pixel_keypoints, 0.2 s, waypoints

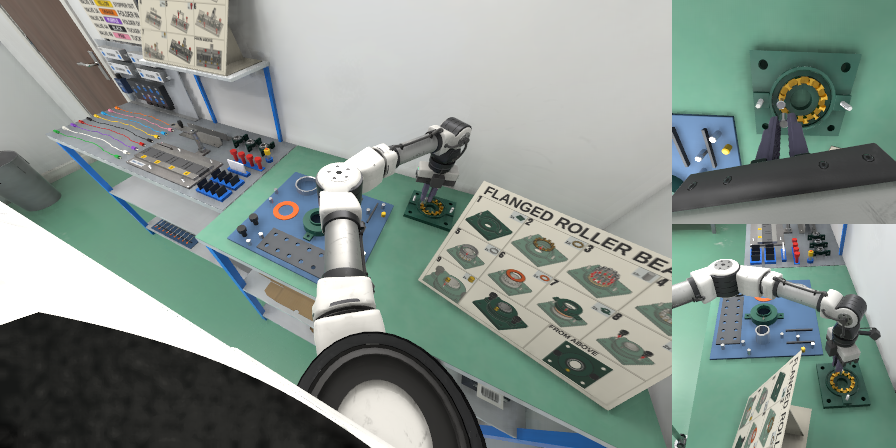R 304 -90 752, 0 65 76, 98 16 -13, 12. Base. Head 26 50. Camera 1435, 0 -64 -77

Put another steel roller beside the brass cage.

R601415502585459501592460503 B500500500 E499500
